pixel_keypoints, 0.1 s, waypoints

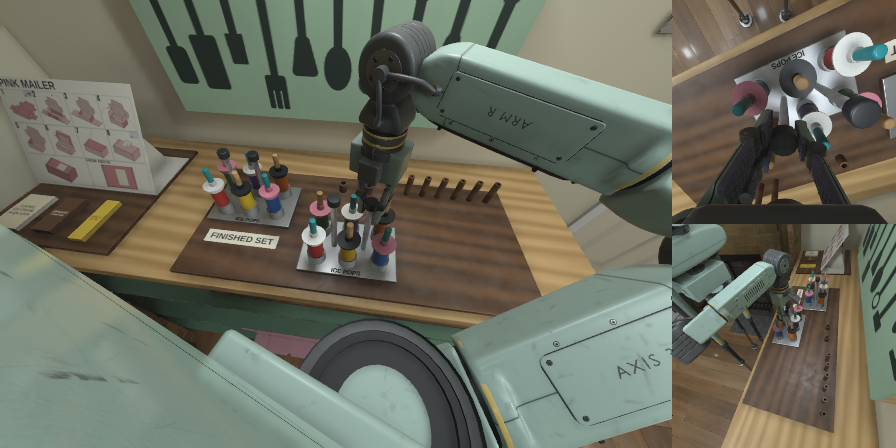R 70 -32 450, 0 62 79, -86 -40 32, 25. Base. Head 26 52. Camera 515, 0 -62 -79

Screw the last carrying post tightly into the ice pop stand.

R544398499535480502533468498 E499500
